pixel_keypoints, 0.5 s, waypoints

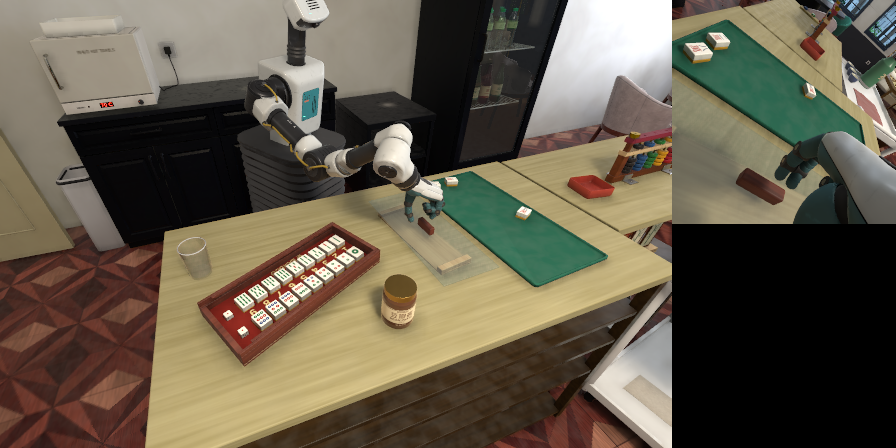R 231 -23 909, 6 79 61, 95 -23 21, 43, tips 15 18 124, 23 76 125, 6 76 125, -10 40 66, -21 39 59. Base. Camera 611, -3 -80 -60

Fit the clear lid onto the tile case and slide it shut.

R596429522582489520599482520t500500500i500499501m500500500r500500500l500500500 B500500500
